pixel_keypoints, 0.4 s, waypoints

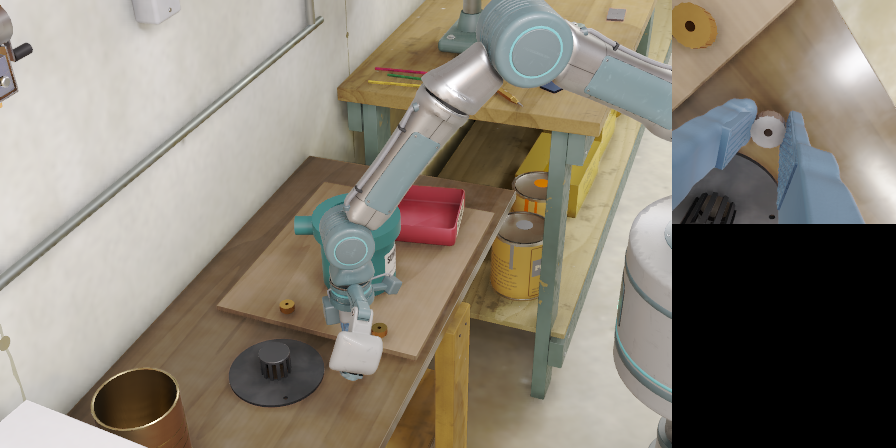R 35 225 1438, 8 83 55, 18 53 -83, 24. Base. Camera 1017, -6 -83 -55

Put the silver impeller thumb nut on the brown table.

R516634508520711501522723514 B500500500
